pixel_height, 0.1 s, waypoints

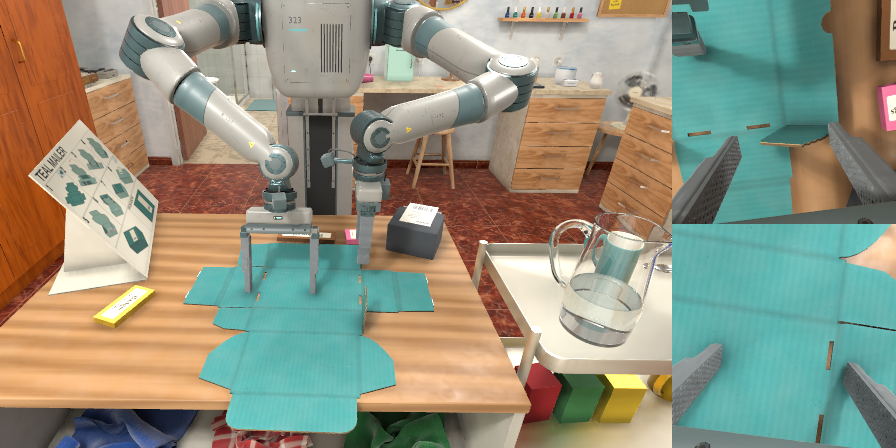R -112 529 713, -1 96 -29, -100 0 3, 124. L 63 477 794, -3 100 2, 1 -2 100, 89. Base. Camera 547, 0 47 88, 100 -1 0

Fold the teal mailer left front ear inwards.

R280290003502498500501 L362253076497500500499 B500500499
